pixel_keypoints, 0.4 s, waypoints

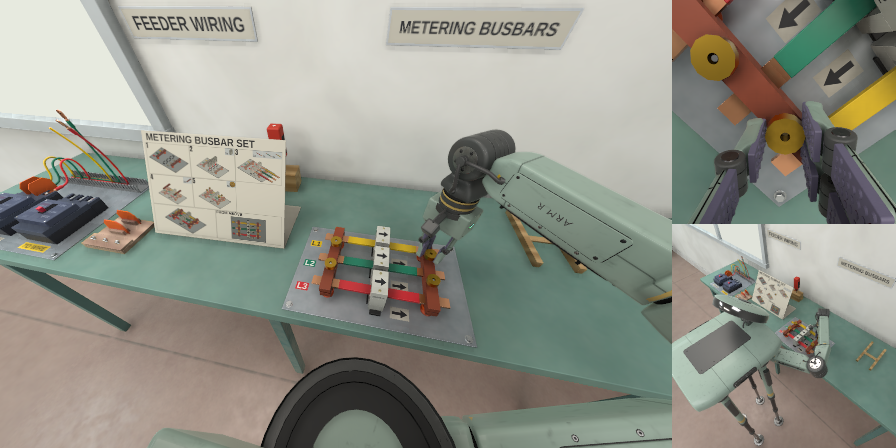R 227 66 527, -1 71 70, -62 -56 56, 26. Base. Head 12 45. Camera 501, 0 -71 -71

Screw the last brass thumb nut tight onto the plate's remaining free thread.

R612484499594549500594531501 B500500500
